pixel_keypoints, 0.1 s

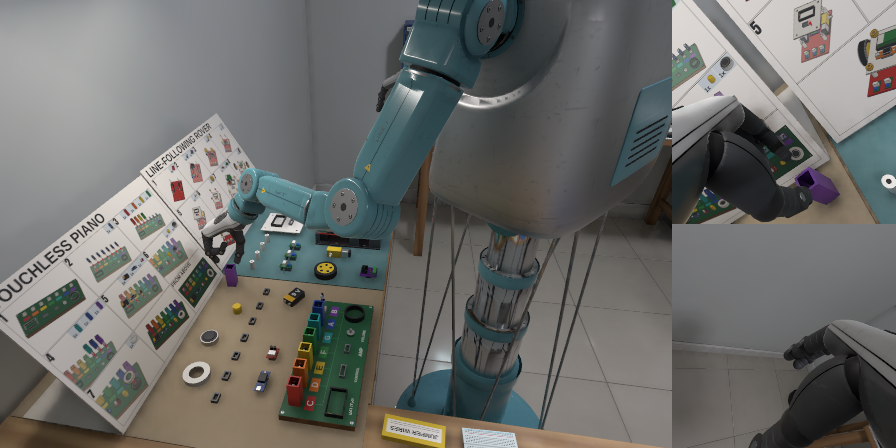R 174 -340 1323, 2 85 53, -62 -40 67, 96, tips 15 -12 123, 21 106 124, 4 106 125. L -253 80 1002, 2 85 53, 100 2 -6, 19, tips 15 -23 124, 16 -71 125, 6 -43 74. Base. Camera 668, -2 -85 -53

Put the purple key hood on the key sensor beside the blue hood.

R558272500 L383484501401551501381551501t500500500i500500500m500500500 B500500500
